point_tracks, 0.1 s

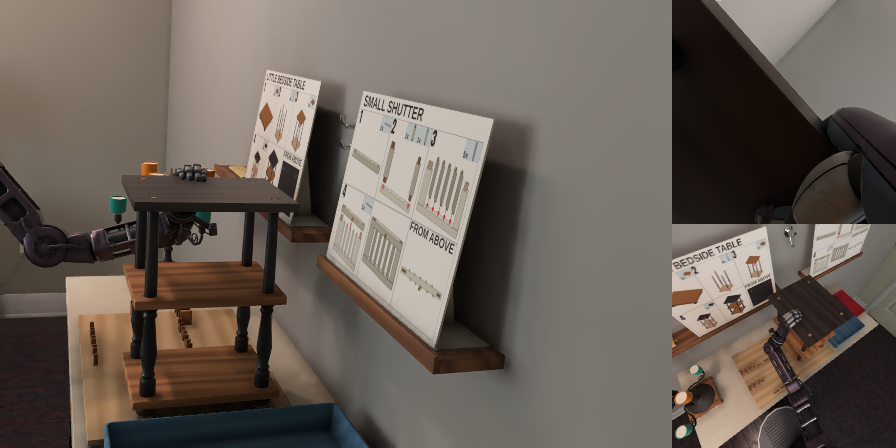R -268 -77 1470, 35 6 -94, 15 -99 -1, 17, tips 12 22 104, 16 52 105, 4 51 106, -11 49 102, -23 50 91. Base. Camera 707, 9 -97 -23
0: (189.7, 183.4, 1.582)
1: (198.3, 193.3, 1.470)
2: (201.1, 175.1, 1.470)
3: (0.012, 0.022, 0.104)
4: (0.016, 0.052, 0.105)
5: (0.004, 0.051, 0.106)
6: (-0.011, 0.049, 0.102)
7: (-0.023, 0.050, 0.091)
base: (0.000, 0.000, 0.000)

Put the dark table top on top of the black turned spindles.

0: (189.3, 184.1, 1.581)
1: (197.7, 195.1, 1.469)
2: (200.9, 174.2, 1.469)
3: (0.012, 0.019, 0.104)
4: (0.016, 0.056, 0.105)
5: (0.004, 0.057, 0.106)
6: (-0.011, 0.056, 0.102)
7: (-0.023, 0.057, 0.091)
